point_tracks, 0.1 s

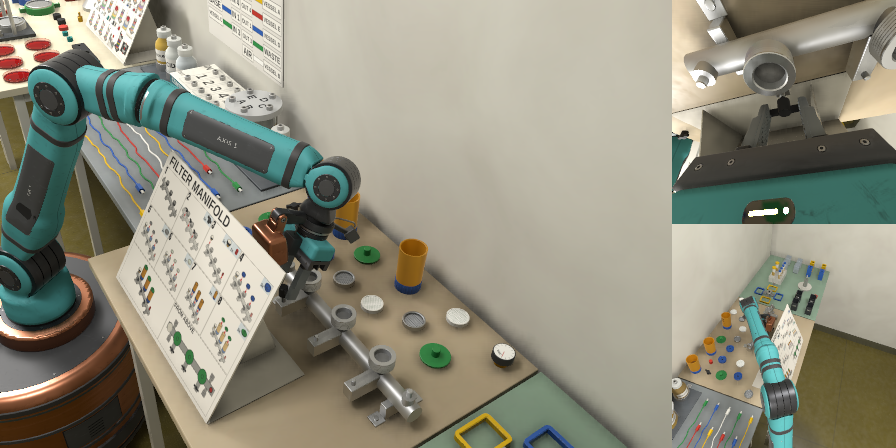R -94 116 1177, -40 84 35, 56 53 -64, 39. Base. Camera 901, 5 -79 -61
0: (309.6, 231.2, 1.134)
1: (277.0, 275.7, 1.196)
2: (292.8, 294.3, 1.158)
base: (0.000, 0.000, 0.000)

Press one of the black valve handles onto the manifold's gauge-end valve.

0: (309.4, 235.0, 1.141)
1: (278.3, 280.6, 1.199)
2: (291.3, 296.1, 1.168)
